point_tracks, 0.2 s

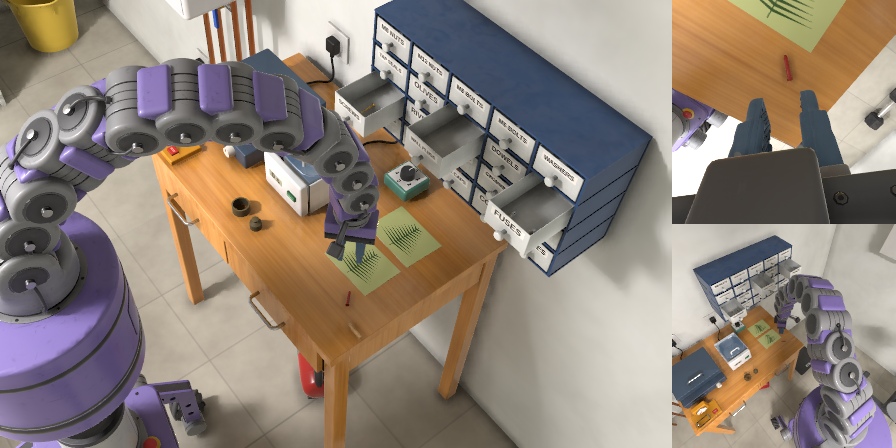R 28 57 1522, -1 59 81, 99 14 -9, 27. Base. Camera 2164, 1 -61 -79
0: (351.0, 215.8, 1.425)
1: (337.7, 250.4, 1.524)
2: (361.1, 253.9, 1.520)
base: (0.000, 0.000, 0.000)

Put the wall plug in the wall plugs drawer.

0: (351.9, 235.1, 1.458)
1: (339.0, 269.2, 1.556)
2: (362.1, 271.8, 1.552)
